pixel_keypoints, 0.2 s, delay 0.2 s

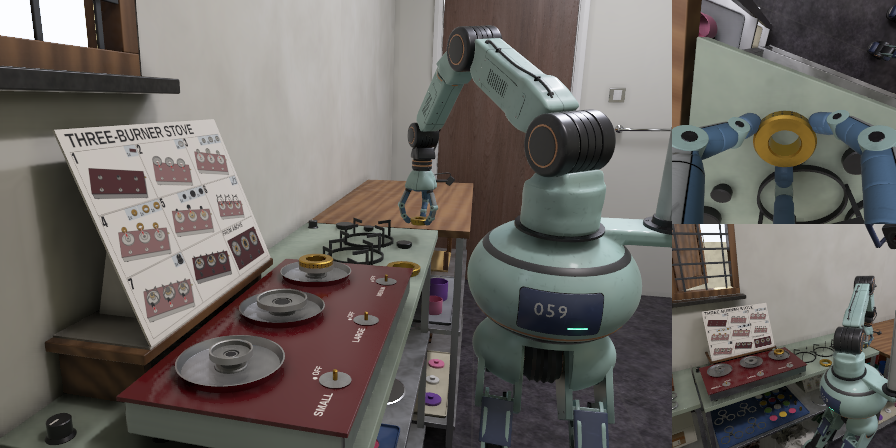R 254 -17 1607, 0 97 24, -42 21 -88, 50, tips 0 -31 146, 28 17 146, -30 17 146. Base. Camera 408, 0 -97 -23

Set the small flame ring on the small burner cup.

R582433434583493431577499437t500514495i484491494m516490494 B500500500
